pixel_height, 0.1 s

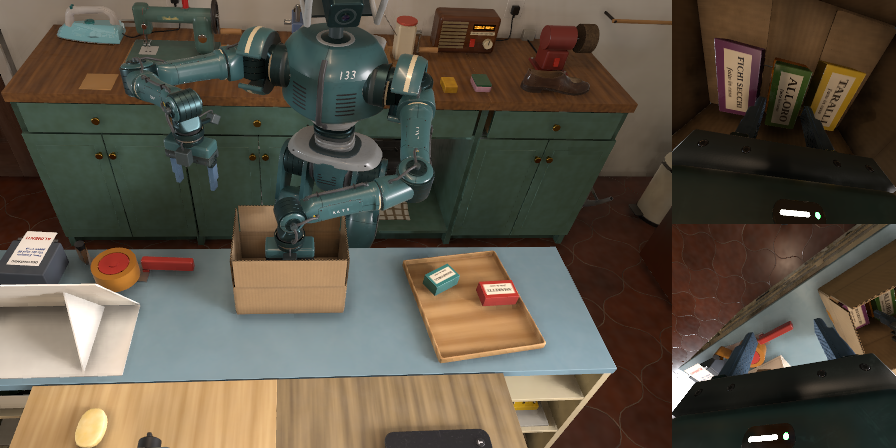R -290 816 976, 0 100 0, 96 0 -28, 80. L -55 982 823, 1 100 0, 100 -1 6, 50. Base. Camera 1056, 4 69 72, 100 -6 0

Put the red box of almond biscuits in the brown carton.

R196179241 L289263121500500500500
